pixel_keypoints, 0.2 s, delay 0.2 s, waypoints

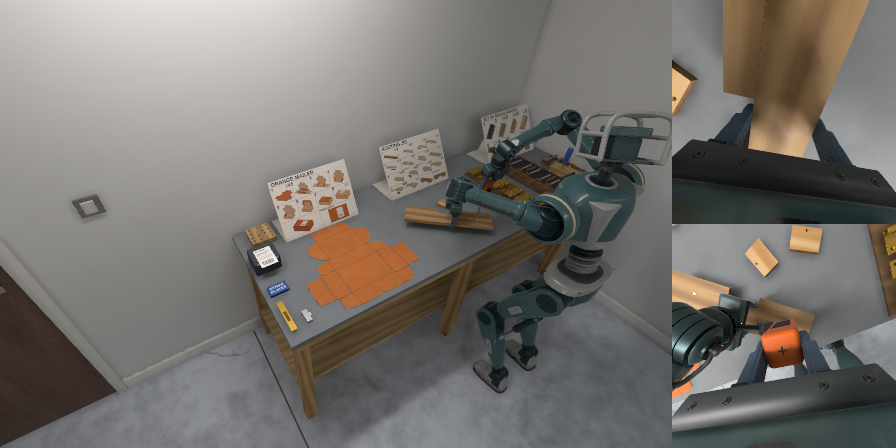R 692 -182 1625, -4 60 80, 94 -24 23, 42. L 576 -22 1764, 2 76 65, -18 65 -74, 76. Base. Camera 1193, -2 -76 -65

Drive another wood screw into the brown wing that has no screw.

R658414507643445507653441505 L619464501615500504613485498 B500500500
